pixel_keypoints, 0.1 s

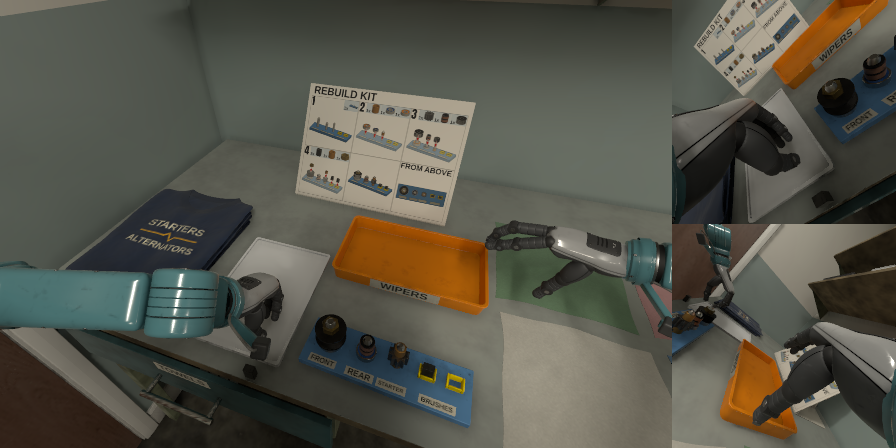R 301 73 532, -49 41 77, -69 -72 -5, 96, tips 15 -12 123, 21 106 124, 4 106 125. L -117 168 541, 0 75 66, -30 63 -72, 21, tips 15 -28 124, 21 -65 125, 4 -65 125. Base. Head 20 41. Camera 545, 0 -75 -66

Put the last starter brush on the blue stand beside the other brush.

R755513523700590520655517520t500500500i500500500 L419578499424664496437629503t500499500i500500500m500500500 B488500500
